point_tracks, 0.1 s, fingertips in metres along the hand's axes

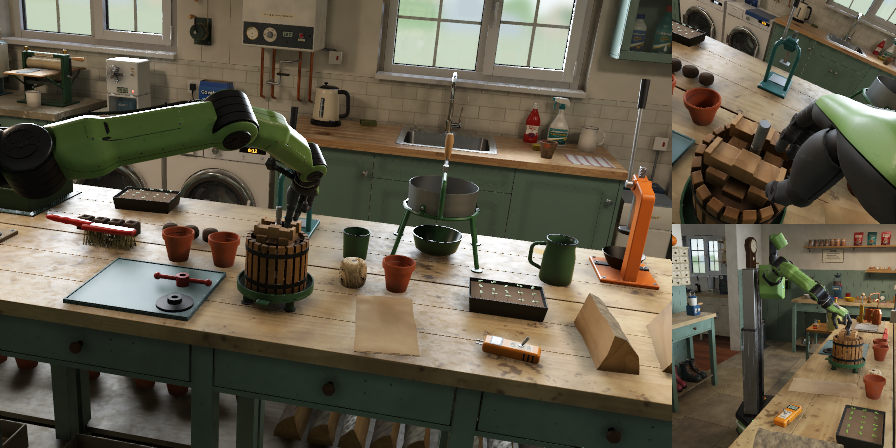R -111 -14 1652, -29 86 42, 19 -38 90, 35, tips 15 22 125, 23 72 125, 6 72 126, -10 40 66. Base. Camera 766, 7 -94 -33
0: (303.0, 174.0, 1.601)
1: (286.8, 221.7, 1.627)
2: (292.3, 213.3, 1.677)
3 thumb: (0.015, 0.022, 0.125)
4 index: (0.023, 0.072, 0.125)
5 middle: (0.006, 0.072, 0.126)
6 ring: (-0.010, 0.040, 0.066)
base: (0.000, 0.000, 0.000)

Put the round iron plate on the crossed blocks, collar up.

0: (307.4, 183.0, 1.584)
1: (293.6, 231.0, 1.621)
2: (300.8, 218.3, 1.675)
3 thumb: (0.015, 0.015, 0.125)
4 index: (0.023, 0.078, 0.126)
5 middle: (0.006, 0.078, 0.126)
